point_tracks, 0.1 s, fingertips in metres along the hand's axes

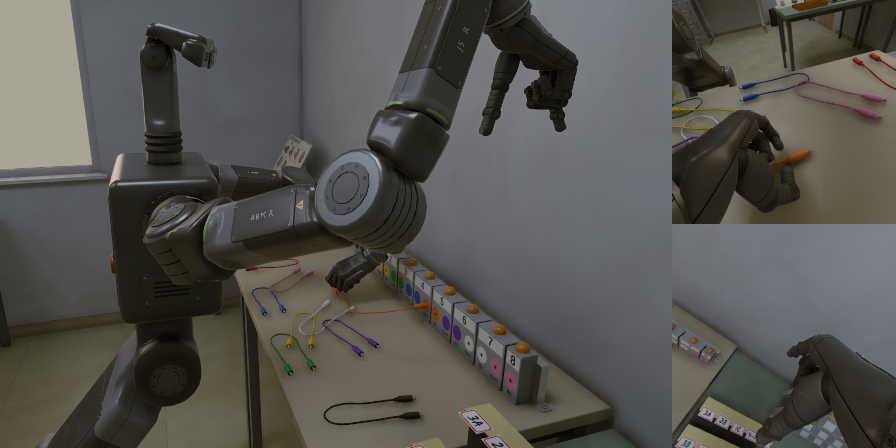R 250 -131 692, 0 95 30, 94 -10 32, 72, tips 15 -12 123, 15 106 124, 6 44 74, -10 40 66, -21 39 60. L 18 178 1511, -18 71 68, 93 -10 36, 12, tips 18 -27 106, 17 -66 107, 6 -43 74, -10 -40 66, -21 -39 60. Base. Camera 652, 1 -95 -30
0: (534.7, 27.2, 0.656)
1: (494.5, 125.4, 0.677)
2: (552.3, 122.8, 0.706)
3 thumb: (0.015, -0.012, 0.123)
4 index: (0.015, 0.106, 0.124)
5 middle: (0.006, 0.044, 0.074)
6 ring: (-0.010, 0.040, 0.066)
7 little: (-0.021, 0.039, 0.060)
10: (349.8, 256.9, 1.430)
11: (346.5, 283.9, 1.517)
12: (336.1, 285.6, 1.505)
13 thumb: (0.018, -0.027, 0.106)
14 index: (0.017, -0.066, 0.107)
15 middle: (0.006, -0.043, 0.074)
16 ring: (-0.010, -0.040, 0.066)
17 little: (-0.021, -0.039, 0.060)
base: (0.000, 0.000, 0.000)

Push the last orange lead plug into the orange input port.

0: (534.6, 27.3, 0.655)
1: (494.5, 125.5, 0.677)
2: (552.3, 122.8, 0.706)
5 middle: (0.006, 0.043, 0.075)
6 ring: (-0.009, 0.040, 0.067)
7 little: (-0.021, 0.040, 0.060)
10: (349.5, 256.8, 1.431)
11: (346.2, 283.7, 1.518)
12: (335.8, 285.4, 1.506)
13 thumb: (0.018, -0.028, 0.106)
14 index: (0.017, -0.067, 0.107)
15 middle: (0.006, -0.044, 0.074)
16 ring: (-0.010, -0.040, 0.065)
